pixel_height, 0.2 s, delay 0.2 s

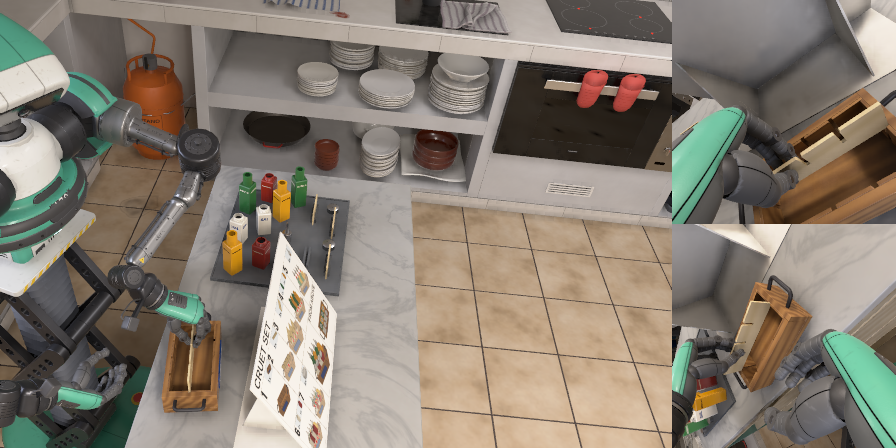R -362 1093 782, 30 7 95, 63 74 -26, 30, tips 15 24 125, 21 70 125, 4 69 125, -12 70 122, -28 72 109. L -220 1140 885, 9 100 1, -99 9 -8, 0, tips 15 -39 124, 24 -53 125, 5 -53 125, -10 -43 56, -22 -42 51. Base. Camera 1232, 6 66 75, 100 -9 0

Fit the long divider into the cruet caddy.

R111361139500500500501t500500500m500500500r500500500l500499500 L192340087499500499500t502481492i497511495m500510495r500500500l500500500 B500500500
